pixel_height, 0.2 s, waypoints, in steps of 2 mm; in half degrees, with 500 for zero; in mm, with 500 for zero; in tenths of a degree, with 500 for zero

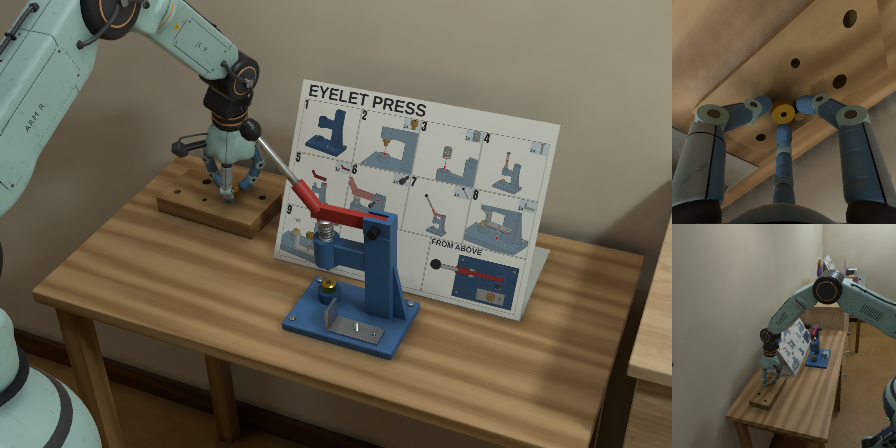R -219 914 1381, -10 98 16, 9 -16 98, 30, tips 0 -23 146, 20 12 147, -20 12 146. Base. Camera 1748, -2 59 81, 100 4 0

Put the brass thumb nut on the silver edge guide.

R231187416500500500501t500500500i500500500m500500500
